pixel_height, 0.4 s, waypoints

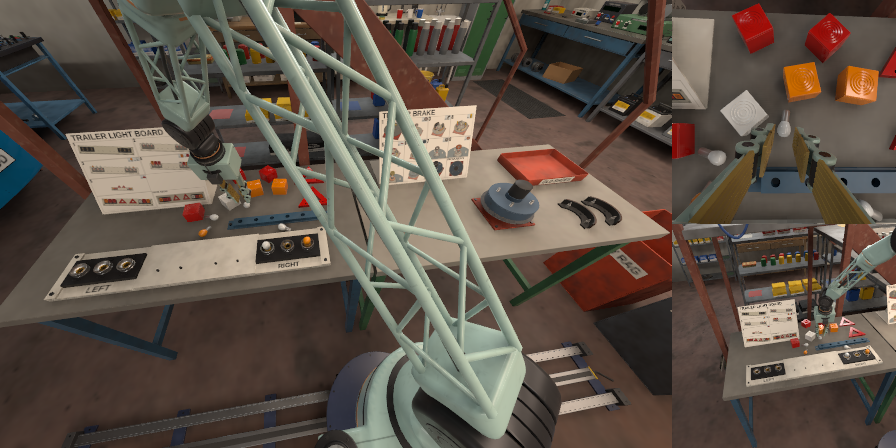R -367 602 632, -1 97 26, 100 0 2, 31. Base. Camera 675, 0 77 64, 100 0 0

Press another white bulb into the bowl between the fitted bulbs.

R243203031500500500500 B500500500
